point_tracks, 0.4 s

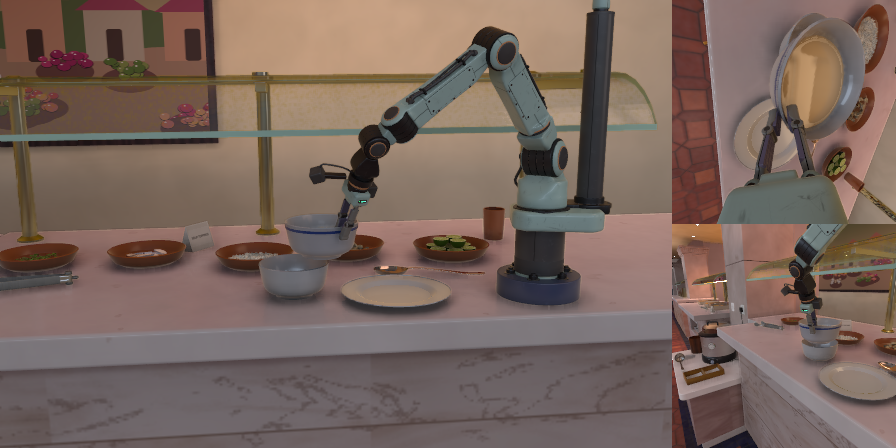R 13 9 1274, -27 76 59, -42 -64 64, 9. Camera 1463, -1 -98 -19
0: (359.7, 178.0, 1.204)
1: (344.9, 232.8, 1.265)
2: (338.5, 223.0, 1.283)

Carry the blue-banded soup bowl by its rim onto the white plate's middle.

0: (387.9, 178.3, 1.199)
1: (378.1, 230.7, 1.270)
2: (375.8, 223.9, 1.284)
